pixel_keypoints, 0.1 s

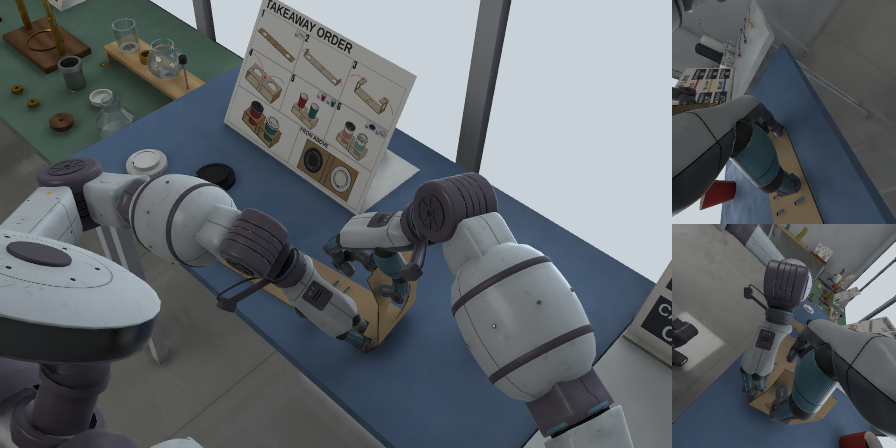R 50 93 1148, 1 68 73, -80 -43 41, 29, tips 24 24 133, 25 92 135, 8 54 93. L 7 174 1262, 22 33 92, -81 -46 36, 53, tips 22 -8 153, 22 -108 155, 8 -55 93. Base. Camera 1067, 0 -68 -73

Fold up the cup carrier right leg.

R541517497551606498524581499t500500501i500500500m500500500 L490631505485635505523671506t500500500i503493500m500500500 B500500500
